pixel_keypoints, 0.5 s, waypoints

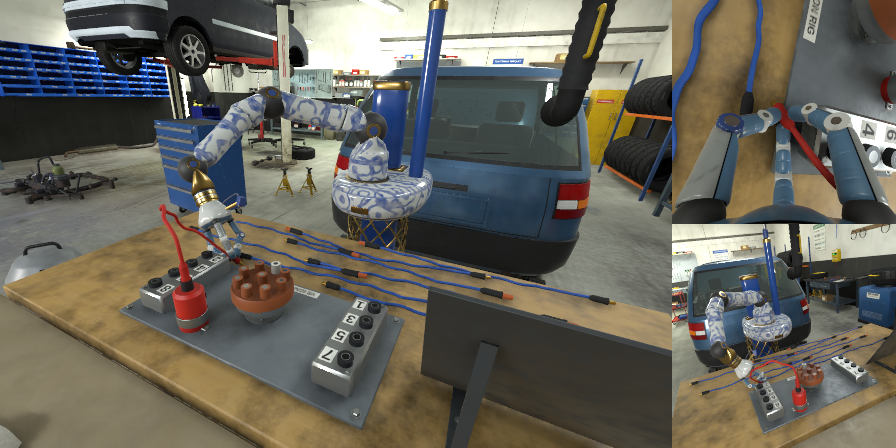R -276 81 802, 42 91 -2, -63 27 -73, 11, tips 0 -12 145, 13 6 145, -12 6 145. Base. Camera 432, 3 -92 -39

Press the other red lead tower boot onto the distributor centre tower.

R376468487398528482392532492t500510495i483493491m517494491 B500500500
